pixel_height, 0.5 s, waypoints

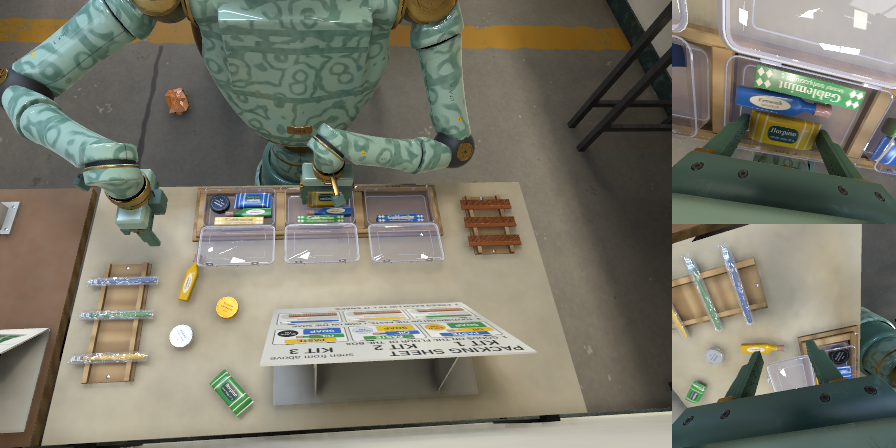R -316 752 363, 0 100 -1, -6 1 100, 60. L 26 865 502, -1 100 0, -100 -1 -4, 92. Base. Camera 883, 5 89 45, 100 -6 0

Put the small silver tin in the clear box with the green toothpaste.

R155225131 L321192046500500500501
